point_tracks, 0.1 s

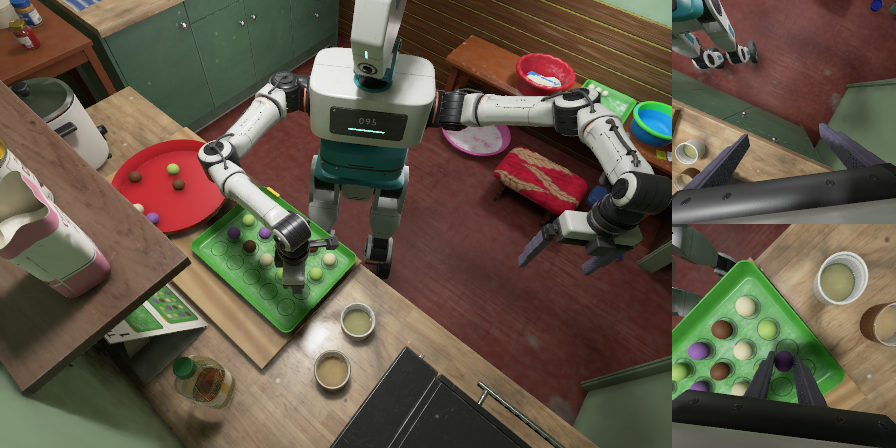R -99 152 971, -4 52 85, 0 85 -52, 33. L 478 88 815, -4 53 85, 99 12 -4, 128. Base. Camera 989, 4 -53 -85
0: (294.5, 261.4, 0.869)
1: (297.4, 272.2, 0.985)
2: (296.4, 291.2, 0.958)
10: (588.0, 235.5, 0.713)
11: (589.1, 267.6, 0.812)
12: (520.2, 259.0, 0.818)
base: (0.000, 0.000, 0.000)

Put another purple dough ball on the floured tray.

0: (297.5, 268.0, 0.891)
1: (300.4, 276.3, 1.010)
2: (299.2, 298.8, 0.976)
10: (587.9, 235.4, 0.713)
11: (588.9, 267.6, 0.812)
12: (520.1, 258.9, 0.817)
